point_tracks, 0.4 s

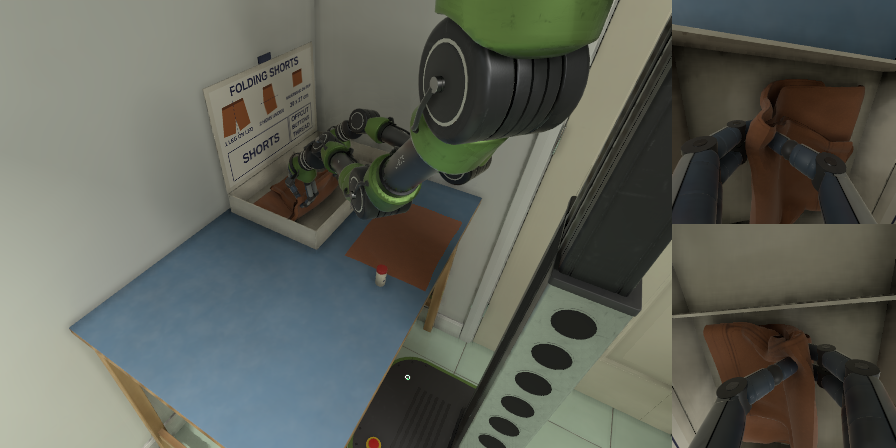R -17 -192 1361, -20 67 71, 83 50 -24, 0, tips 0 6 138, 12 24 146, -12 24 146. L -121 -83 1230, -21 67 71, -83 -51 24, 2, tips 0 -9 139, 12 -28 145, -12 -28 145. Base. Camera 822, 2 -76 -65
0: (337.2, 138.3, 1.275)
1: (327.6, 165.7, 1.363)
2: (332.5, 168.5, 1.358)
3: (0.000, 0.006, 0.138)
4: (0.012, 0.024, 0.146)
5: (-0.012, 0.024, 0.146)
10: (301.6, 166.5, 1.144)
11: (293.2, 194.7, 1.232)
12: (298.8, 198.1, 1.227)
13: (0.000, -0.009, 0.139)
14: (0.012, -0.028, 0.145)
15: (-0.012, -0.028, 0.145)
base: (0.000, 0.000, 0.000)

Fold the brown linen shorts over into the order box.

0: (330.5, 123.5, 1.257)
1: (317.9, 149.9, 1.346)
2: (322.6, 153.1, 1.343)
3: (0.000, 0.021, 0.129)
4: (0.012, 0.002, 0.138)
5: (-0.012, 0.002, 0.138)
10: (293.4, 150.6, 1.126)
11: (282.2, 177.7, 1.216)
12: (287.3, 181.4, 1.213)
13: (0.000, -0.024, 0.128)
14: (0.012, -0.009, 0.140)
15: (-0.012, -0.009, 0.140)
